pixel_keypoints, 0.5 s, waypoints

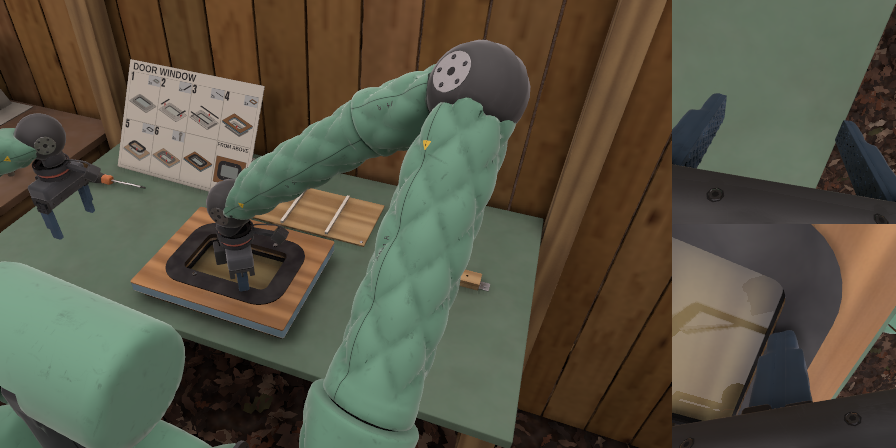R -190 123 1100, -1 77 64, 25 62 -74, 0. L -574 -9 1174, -1 77 64, -36 59 -72, 88. Base. Camera 870, 1 -77 -64

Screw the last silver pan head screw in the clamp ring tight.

R402521500409577507407598493 L222425501 B500500500
